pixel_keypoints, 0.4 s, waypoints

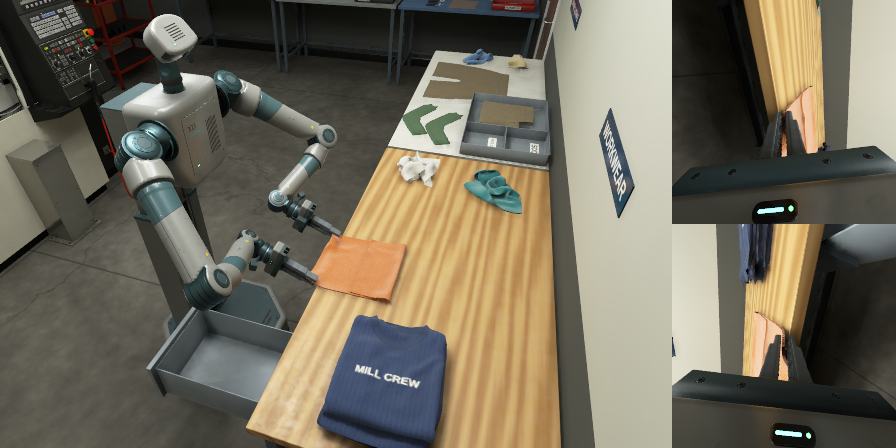R -78 190 1517, 87 49 1, -37 63 68, 12. L 2 40 1696, 87 49 1, 37 -63 -69, 8. Base. Camera 1941, -2 -77 -63

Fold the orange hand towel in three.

R446557503477580505475585500 L472492502501511500497521504 B500500500
